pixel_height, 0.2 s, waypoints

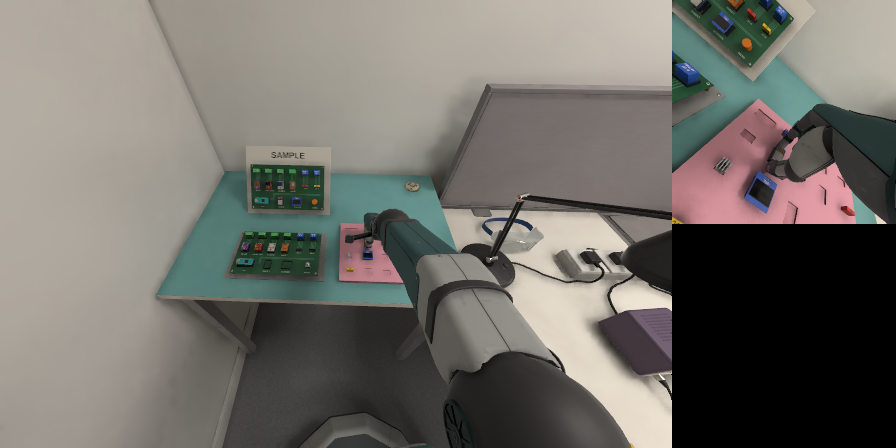R 96 579 432, -5 100 2, 3 -1 100, 13, tips 15 26 125, 15 65 125, 6 44 73. Base. Head 83 49. Camera 605, 0 76 65, 100 0 0

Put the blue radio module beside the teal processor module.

R366238030500500500487t500510498i501493499m500500497 B500500500 E500500
